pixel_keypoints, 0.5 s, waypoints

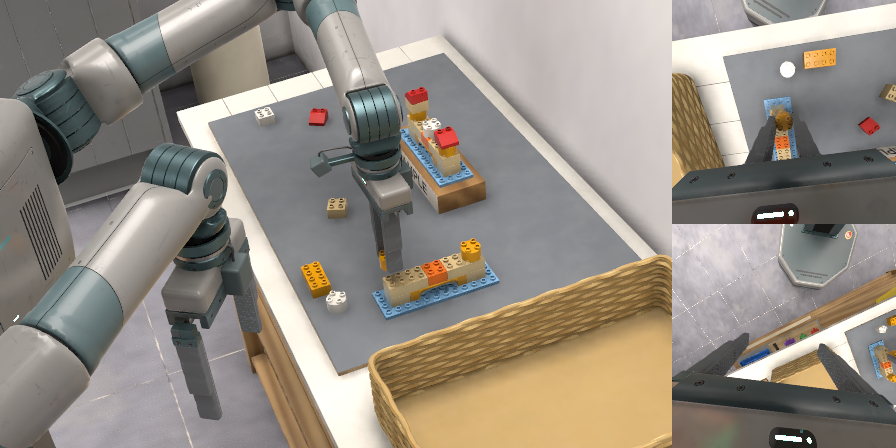R -121 160 1283, 12 78 61, 27 -62 74, 128. L 82 49 1718, 12 78 61, -34 -55 76, 30. Base. Camera 1931, -13 -78 -61

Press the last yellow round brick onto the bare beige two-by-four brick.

R375590500372778500415641500 L549472500554558493559570507 B500500500
